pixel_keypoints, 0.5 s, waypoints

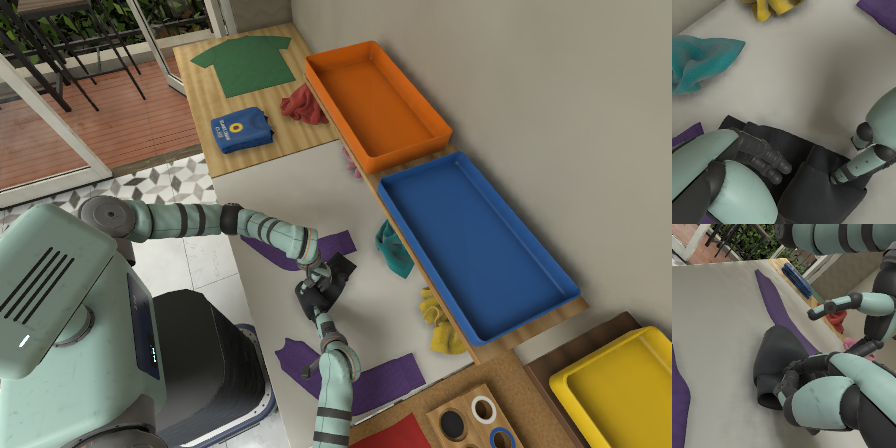R -35 284 871, -5 35 93, -22 -92 33, 0, tips 28 65 79, 24 92 102, 5 34 54. L -64 181 870, -38 77 52, -77 6 -64, 50, tips 12 -8 105, 18 -71 106, 3 -71 106. Base. Camera 1696, 1 -51 -86

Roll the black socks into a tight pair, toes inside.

R487647500t500500500i500501500m500501500 L476559468460607502486590491t501505500i500495500m500495500 B500500500
